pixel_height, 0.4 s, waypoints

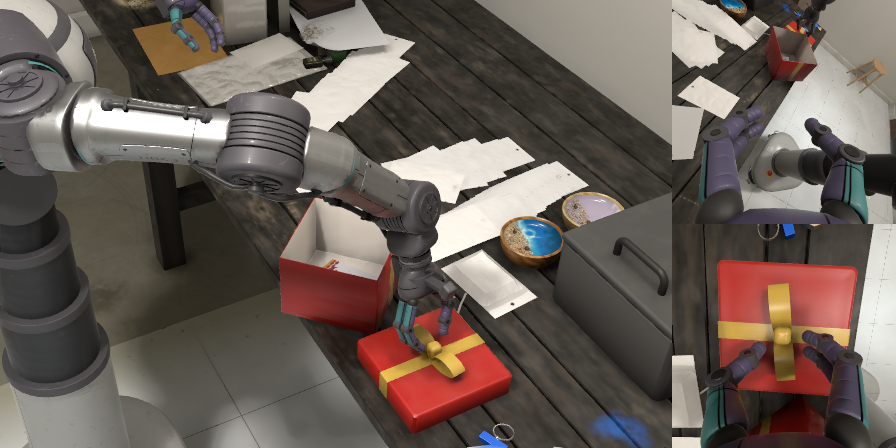R 116 854 813, 20 94 -28, -81 0 -58, 30, tips 0 -21 96, 8 20 97, -8 20 97. L -181 680 1207, 49 59 -64, -57 -34 -75, 34, tips 0 23 96, 8 -22 97, -8 -22 97. Camera 915, 0 64 77, 100 0 0

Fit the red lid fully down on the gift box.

R431346046500500500500t500501500i500500500m500500500 L204043235500500500499t500500500i500500500m500500500
